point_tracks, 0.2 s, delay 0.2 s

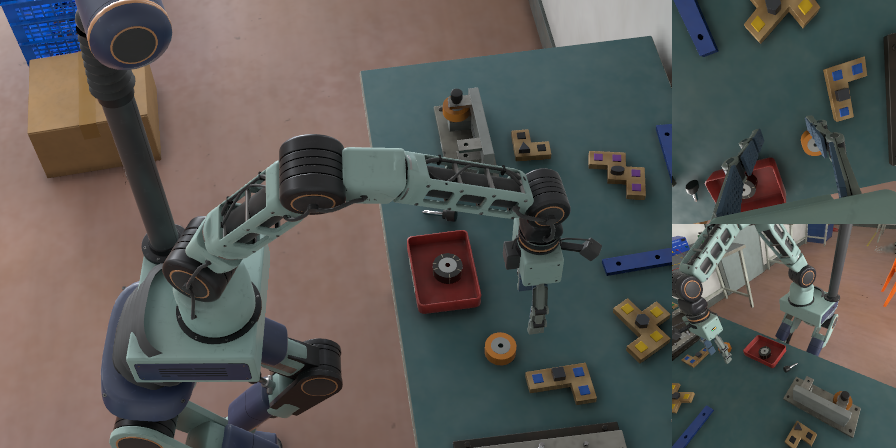R 324 132 1841, 7 60 79, 9 79 -61, 74. Base. Camera 2455, -7 -60 -80
0: (535.0, 260.6, 1.746)
1: (524.3, 278.9, 1.870)
2: (535.7, 326.1, 1.813)
base: (0.000, 0.000, 0.000)

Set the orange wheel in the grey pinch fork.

0: (514.2, 280.5, 1.725)
1: (504.8, 297.7, 1.849)
2: (515.7, 346.1, 1.792)
